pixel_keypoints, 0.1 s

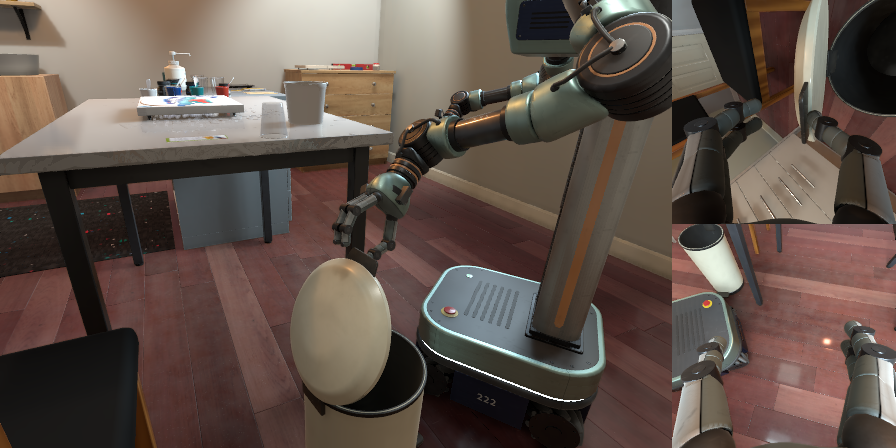R 343 -278 1398, -59 79 -16, -64 -33 69, 126, tips 0 -75 146, 12 74 147, -12 74 147. L 35 41 645, -54 81 -23, 65 58 50, 49, tips 0 34 146, 12 -32 146, -12 -32 146. Camera 896, 2 -92 -39

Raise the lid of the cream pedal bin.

R607352500 L530443455507545445480514448t500498500i500500500m500500500
